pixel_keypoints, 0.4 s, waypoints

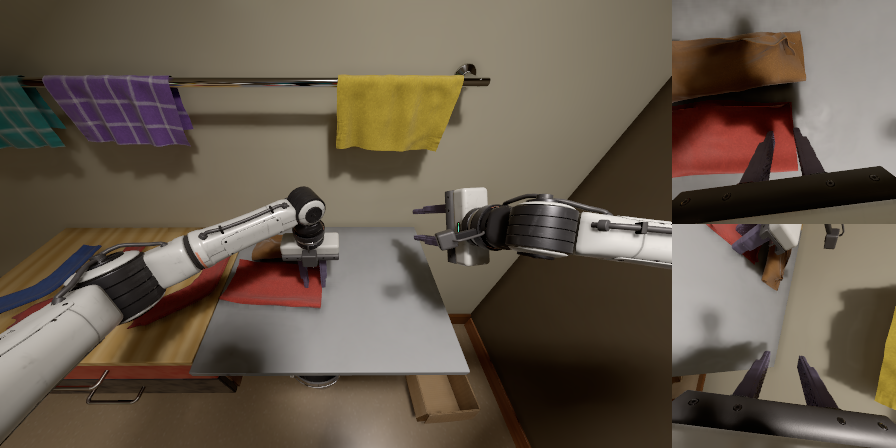R 200 1 530, -20 -2 98, -6 -100 -3, 50. L -57 157 611, 1 75 67, 100 -1 0, 34. Base. Head 0 42. Camera 1303, 0 -74 -67

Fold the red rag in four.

R620502500 L475544510487587509470587509 B500500500
